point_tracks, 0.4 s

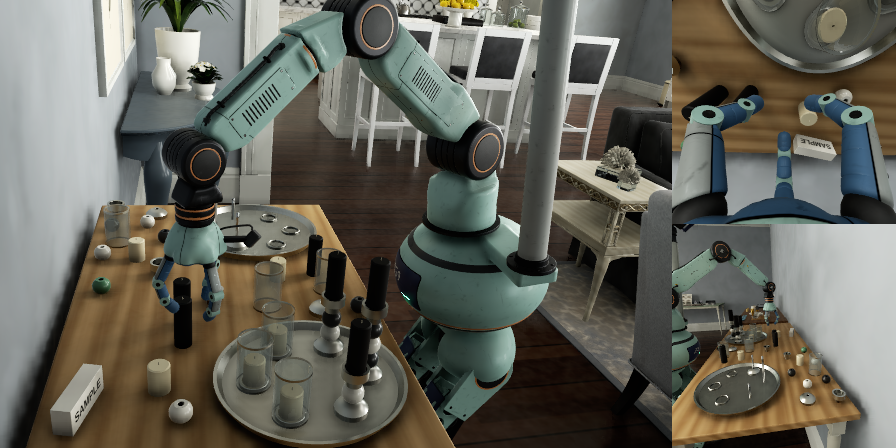R -230 130 974, -8 91 41, -27 37 -89, 53, tips 0 -35 147, 30 17 147, -30 18 146. Base. Camera 650, 9 -92 -39
0: (194.4, 236.3, 0.925)
1: (205.8, 291.5, 1.006)
2: (184.2, 313.3, 0.941)
3: (0.000, -0.035, 0.147)
4: (0.030, 0.017, 0.147)
5: (-0.030, 0.018, 0.146)
base: (0.000, 0.000, 0.000)

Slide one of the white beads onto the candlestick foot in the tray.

0: (180.7, 285.4, 0.851)
1: (193.5, 341.3, 0.931)
2: (169.3, 368.6, 0.865)
4: (0.030, 0.018, 0.147)
5: (-0.031, 0.017, 0.147)
